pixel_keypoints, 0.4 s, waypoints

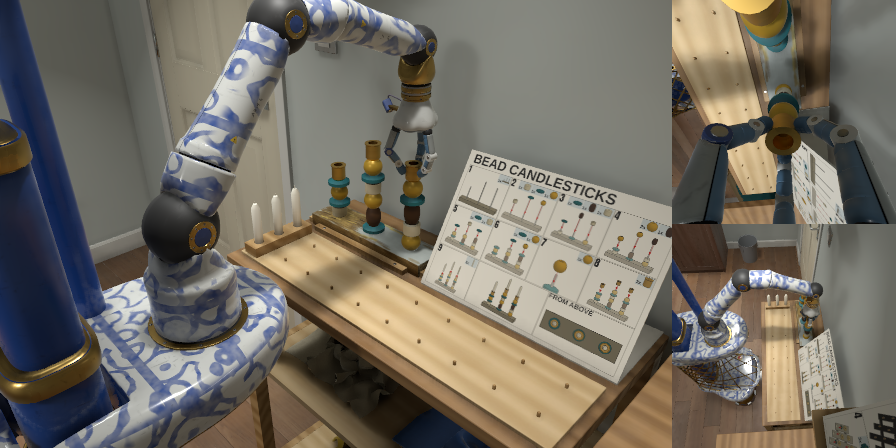R 164 -119 1179, 4 88 47, 100 -6 4, 28, tips 0 -23 146, 18 11 146, -19 12 146. Base. Camera 688, -4 -88 -47

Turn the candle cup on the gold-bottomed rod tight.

R577331500568413505583415494t500514494i482489490m516488491 B500500500
